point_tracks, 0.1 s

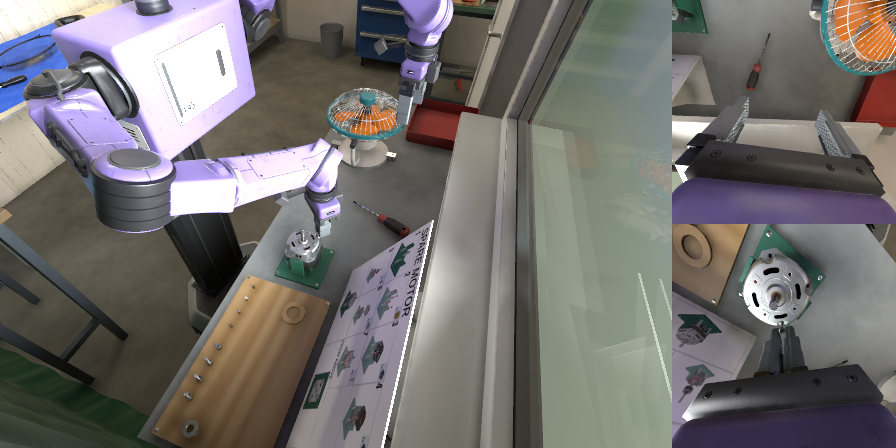R -33 13 837, -1 65 76, -43 -69 58, 8. L 179 -281 826, -1 65 76, 46 -67 58, 94. Base. Camera 755, 1 -65 -76
0: (320.5, 193.4, 0.745)
1: (324.0, 232.4, 0.829)
2: (319.3, 224.4, 0.845)
10: (418.5, 56.3, 0.734)
11: (416.5, 96.2, 0.859)
12: (400.6, 118.7, 0.793)
base: (0.000, 0.000, 0.000)

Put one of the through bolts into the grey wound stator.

0: (320.6, 193.7, 0.748)
1: (323.5, 231.5, 0.833)
2: (320.2, 225.8, 0.845)
10: (418.5, 56.2, 0.734)
11: (416.5, 96.1, 0.859)
12: (400.6, 118.6, 0.793)
